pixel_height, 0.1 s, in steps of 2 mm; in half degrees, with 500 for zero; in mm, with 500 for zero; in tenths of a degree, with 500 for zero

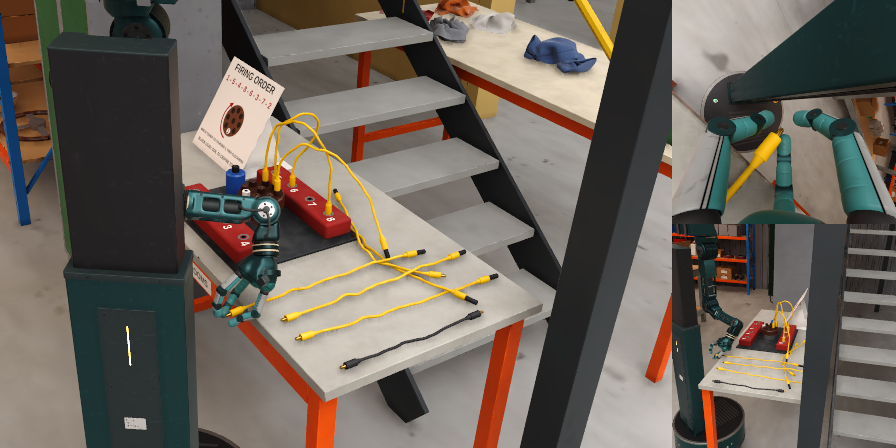R -180 1089 1473, -56 74 -38, -79 -34 51, 27, tips 0 -22 152, 19 11 152, -19 11 152. Base. Camera 1952, 3 50 87, 100 -6 0

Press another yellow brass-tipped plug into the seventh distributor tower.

R225313431500500500501t500500500i500500500m500500500 B500500500
